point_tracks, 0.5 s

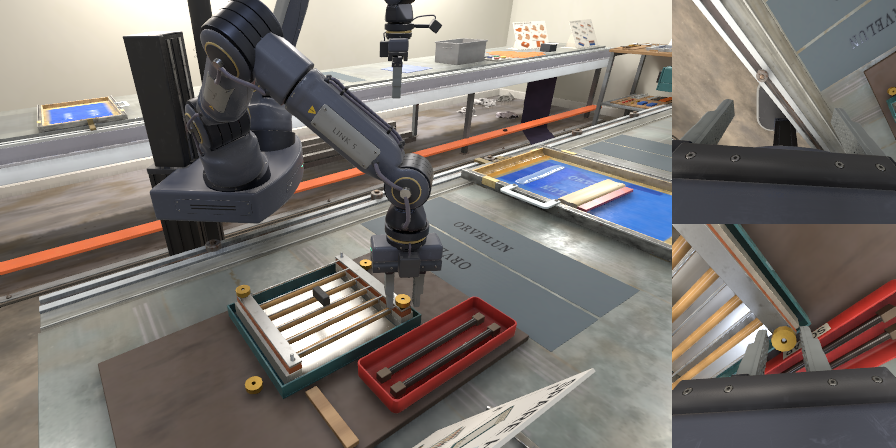R 117 131 731, 3 88 48, 100 -4 -1, 35. L 156 -349 1075, 3 88 48, -13 48 -87, 110. Base. Camera 544, -3 -88 -48
0: (405.1, 239.2, 0.674)
1: (386.3, 298.5, 0.731)
2: (417.6, 297.4, 0.731)
10: (397.6, 36.6, 1.017)
11: (395.4, 92.7, 1.018)
12: (395.7, 82.7, 1.131)
base: (0.000, 0.000, 0.000)

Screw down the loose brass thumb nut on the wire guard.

0: (405.4, 239.3, 0.673)
1: (397.2, 299.6, 0.728)
2: (407.0, 296.4, 0.735)
10: (397.5, 36.5, 1.017)
11: (395.4, 92.6, 1.018)
12: (395.7, 82.7, 1.131)
